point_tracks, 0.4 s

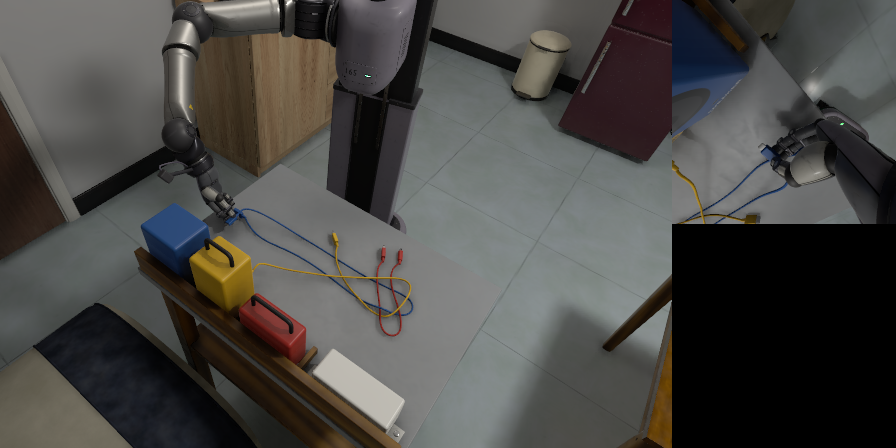R -232 -20 1006, 73 68 -7, -26 37 89, 3, tips 13 36 101, 20 52 107, 5 51 106, -8 34 56. Base. Camera 788, 7 -68 -73
0: (193.3, 177.7, 1.014)
1: (231.4, 212.1, 0.995)
2: (230.8, 216.1, 1.016)
3: (0.013, 0.036, 0.101)
4: (0.020, 0.052, 0.107)
5: (0.005, 0.051, 0.106)
6: (-0.008, 0.034, 0.056)
base: (0.000, 0.000, 0.000)

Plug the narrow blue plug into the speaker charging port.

0: (189.2, 182.8, 1.011)
1: (227.2, 217.7, 0.994)
2: (226.7, 221.2, 1.011)
3: (0.014, 0.044, 0.098)
4: (0.020, 0.047, 0.105)
5: (0.005, 0.048, 0.105)
